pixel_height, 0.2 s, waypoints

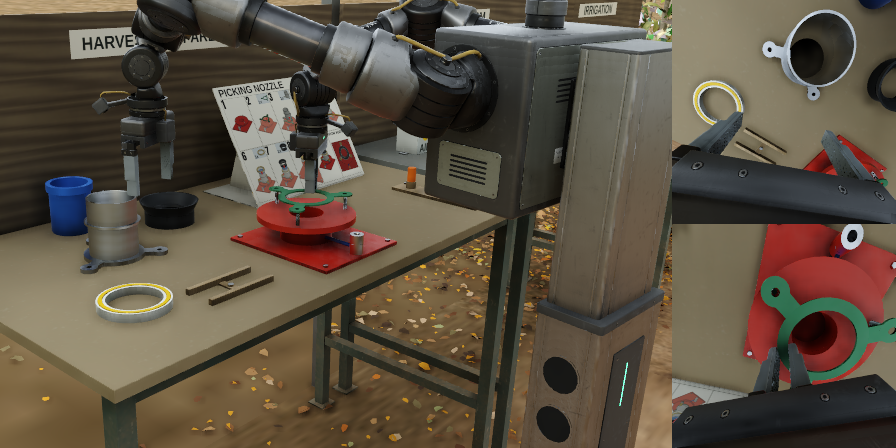R -38 459 1581, 0 100 0, -17 0 -99, 14. L -324 393 1354, 0 100 0, 29 0 96, 110. Base. Camera 565, 1 33 95, 100 -3 0

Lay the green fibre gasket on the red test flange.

R311189096500499501495 L150179172 B500500500
